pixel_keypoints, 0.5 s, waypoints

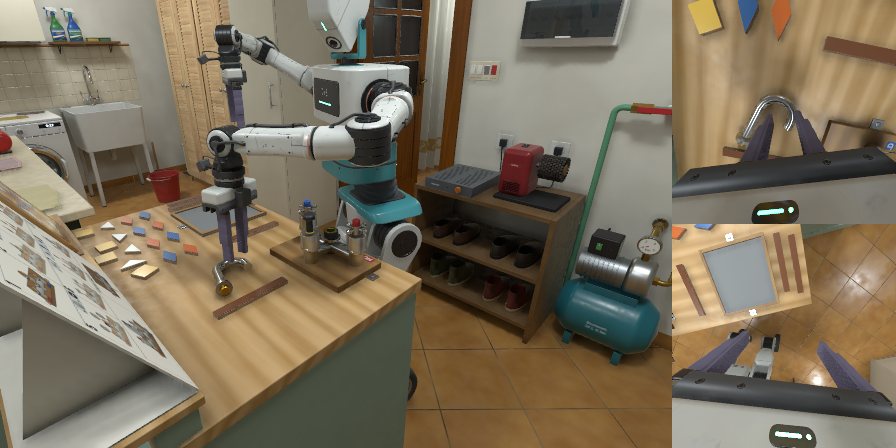R -333 -348 1284, 2 91 42, -39 -38 84, 128. L -236 65 895, -2 92 39, 44 -34 83, 40. Base. Camera 481, -2 -91 -42

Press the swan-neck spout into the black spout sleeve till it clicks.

R396289500 L377471505404542450379553459 B500500500
